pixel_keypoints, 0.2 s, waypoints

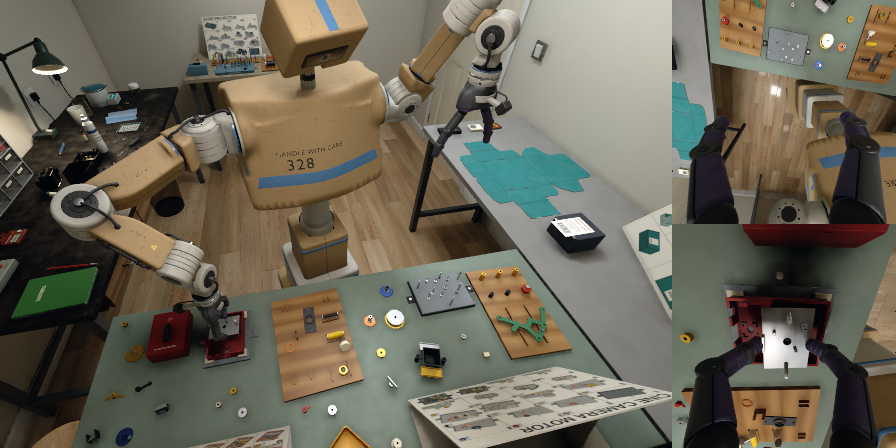R -313 283 886, 1 70 71, -19 -70 69, 48, tips 0 -31 146, 0 34 147. L 300 -189 758, 1 70 71, -92 29 -27, 126, tips 0 75 146, 0 -74 147. Base. Camera 888, -1 -70 -71

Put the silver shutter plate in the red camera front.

R374611488386659495387633484t500521494i500464487 L640306500599391500648371500 B500500500
